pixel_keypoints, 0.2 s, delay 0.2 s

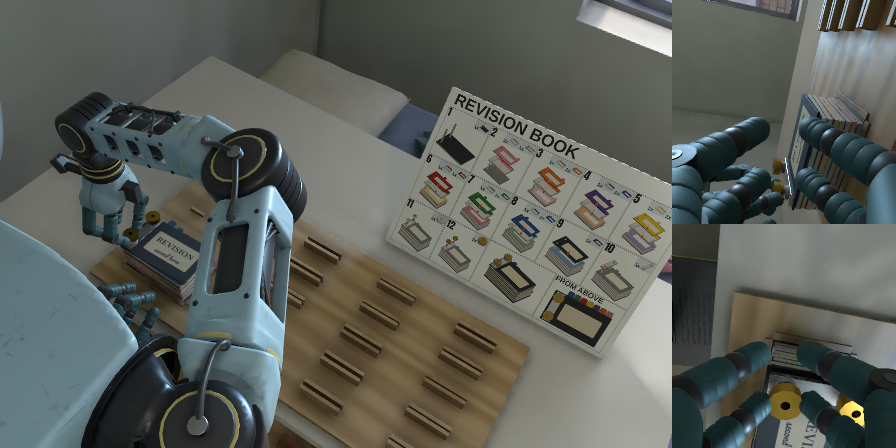R -347 8 1002, -9 64 76, 36 -70 62, 15, tips 19 -16 131, 19 15 131, -19 17 132, -19 -16 131. L -285 114 905, 51 -56 65, 1 76 64, 17, tips 19 17 131, 19 -16 131, -19 -16 131, -19 16 131. Base. Camera 897, 9 -64 -77

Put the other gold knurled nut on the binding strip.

R278423509279506512304494505t500501500i500500500m500479492r500518493 L240701500307629502302600498t500500500i500500500m500500500r500500500 B500500500
